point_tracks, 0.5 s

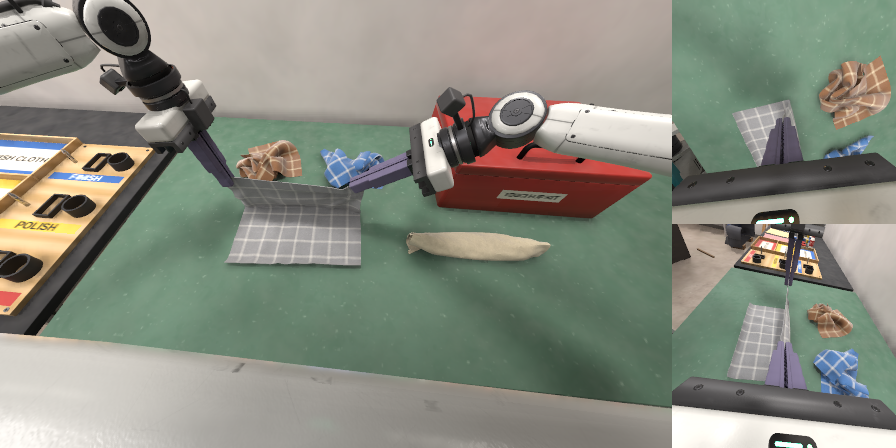R 43 -80 470, -80 24 55, 11 -83 54, 2. L -228 -94 491, 15 56 81, 12 -83 55, 2. Base. Head 6 54. Camera 1268, 0 -58 -81
0: (416.1, 159.5, 0.404)
1: (356.3, 187.3, 0.464)
2: (357.0, 179.1, 0.476)
10: (187.9, 126.3, 0.394)
11: (227.5, 174.1, 0.497)
12: (223.6, 181.7, 0.485)
base: (0.000, 0.000, 0.000)
head: (0.101, 0.949)

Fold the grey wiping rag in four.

0: (415.3, 178.3, 0.399)
1: (355.9, 202.9, 0.464)
2: (356.5, 194.7, 0.473)
10: (183.6, 148.5, 0.385)
11: (225.3, 190.6, 0.491)
12: (221.8, 198.3, 0.480)
